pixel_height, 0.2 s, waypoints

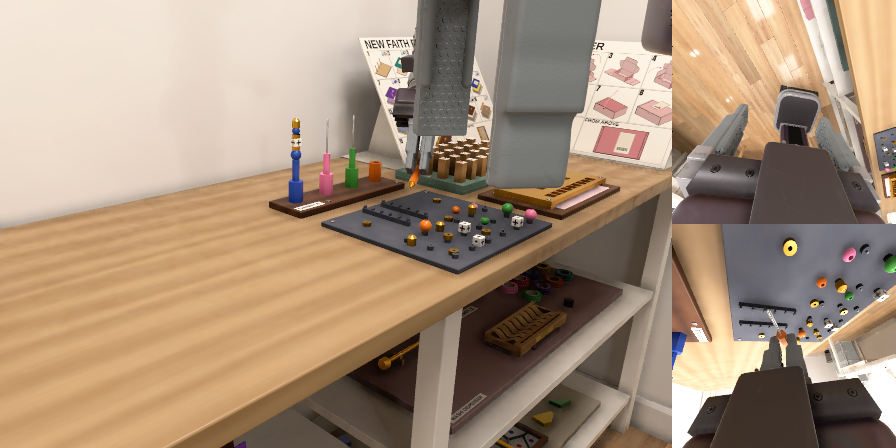R 135 223 926, -14 84 -53, 95 -3 -30, 11. L 66 49 273, 0 100 0, -15 0 99, 94. Base. Camera 303, 1 33 94, 100 -3 0

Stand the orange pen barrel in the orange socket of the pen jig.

R415162080508483496497 L476129254500500500500 B500500500
